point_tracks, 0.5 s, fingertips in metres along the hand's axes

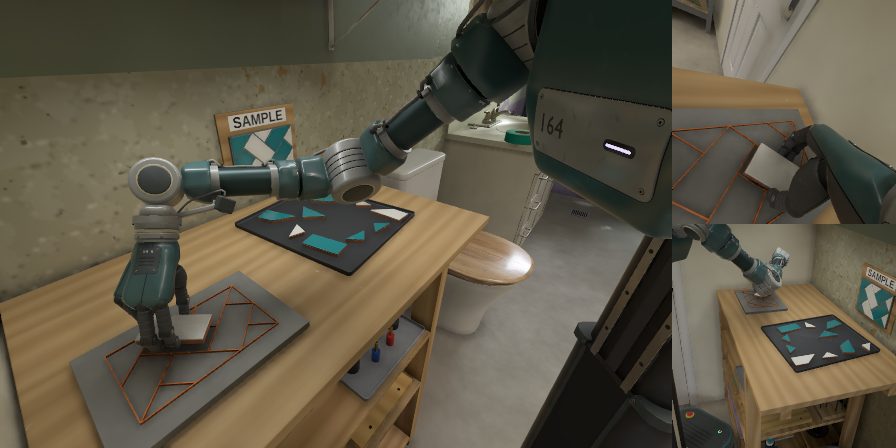R -253 160 488, 0 85 53, 4 53 -85, 45, tips 15 17 124, 23 76 126, 6 76 125, -10 42 56, -22 42 51. Base. Camera 424, -1 -87 -49
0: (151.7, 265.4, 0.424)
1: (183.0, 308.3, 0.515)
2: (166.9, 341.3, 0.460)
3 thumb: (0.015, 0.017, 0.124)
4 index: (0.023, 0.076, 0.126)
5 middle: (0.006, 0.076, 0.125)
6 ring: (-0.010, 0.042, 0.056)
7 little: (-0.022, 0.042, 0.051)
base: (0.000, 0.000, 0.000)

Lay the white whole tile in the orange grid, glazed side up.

0: (151.6, 272.7, 0.429)
1: (182.9, 319.7, 0.511)
2: (170.2, 345.0, 0.467)
3 thumb: (0.015, 0.028, 0.122)
4 index: (0.023, 0.070, 0.125)
5 middle: (0.006, 0.071, 0.124)
6 ring: (-0.010, 0.043, 0.056)
